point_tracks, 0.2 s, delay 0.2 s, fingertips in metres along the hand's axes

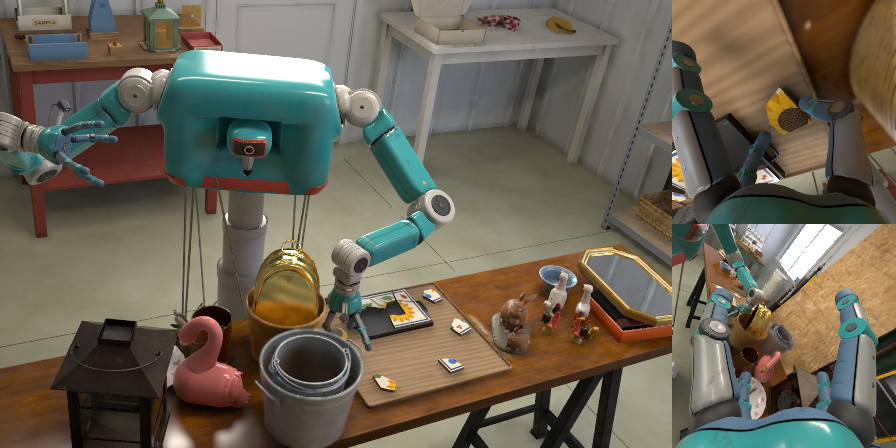R -507 -148 1647, 97 23 -4, -16 54 -83, 126, tips 0 -73 123, 72 0 123, 0 72 123, -72 0 123. L 11 259 1878, -11 85 52, -73 28 -62, 48, tips 0 31 124, 96 0 109, 0 -31 123, -96 0 108. Base. Camera 1215, 11 -85 -51
0: (44.2, 140.7, 1.652)
1: (111.7, 138.3, 1.707)
2: (83.1, 169.9, 1.586)
3 thumb: (0.000, -0.073, 0.123)
4 index: (0.072, 0.000, 0.123)
5 middle: (0.000, 0.072, 0.123)
6 ring: (-0.072, 0.000, 0.123)
10: (345.2, 289.6, 1.816)
11: (329.2, 334.3, 1.857)
12: (349.6, 324.0, 1.900)
13 thumb: (0.000, 0.031, 0.124)
14 index: (0.096, 0.000, 0.109)
15 middle: (0.000, -0.031, 0.123)
16 ring: (-0.096, 0.000, 0.108)
base: (0.000, 0.000, 0.000)

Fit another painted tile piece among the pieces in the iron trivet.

0: (44.3, 140.6, 1.652)
1: (111.7, 138.3, 1.707)
2: (83.2, 169.8, 1.586)
10: (344.7, 290.2, 1.819)
11: (328.8, 335.0, 1.860)
12: (349.0, 324.7, 1.902)
14 index: (0.095, 0.000, 0.109)
